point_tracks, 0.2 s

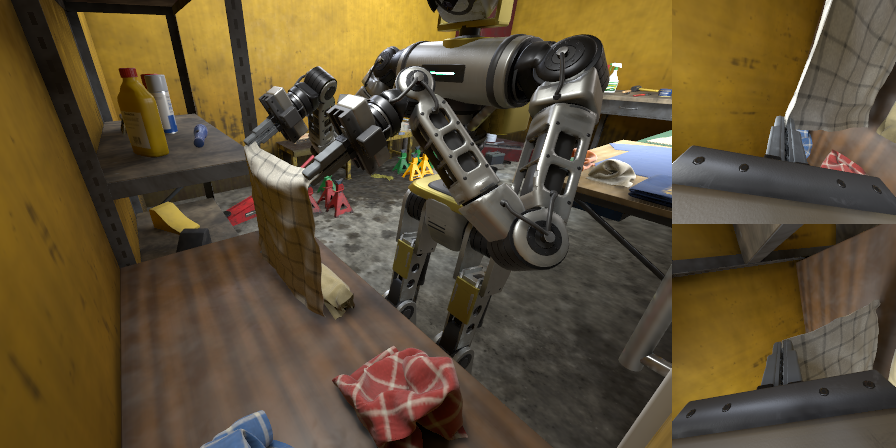R -184 -177 695, -71 68 -18, 44 63 64, 2. L -35 -75 488, -75 65 -11, 44 62 64, 2. Base. Camera 1269, -2 -89 -46
0: (291.2, 107.7, 0.716)
1: (247.6, 137.6, 0.688)
2: (253.7, 145.5, 0.702)
10: (370.1, 125.5, 0.502)
11: (315.7, 178.9, 0.495)
12: (308.6, 168.5, 0.481)
base: (0.000, 0.000, 0.000)

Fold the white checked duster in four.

0: (289.5, 111.6, 0.719)
1: (247.4, 143.5, 0.694)
2: (253.3, 150.5, 0.707)
10: (368.2, 132.4, 0.505)
11: (315.9, 187.5, 0.500)
12: (308.3, 177.3, 0.485)
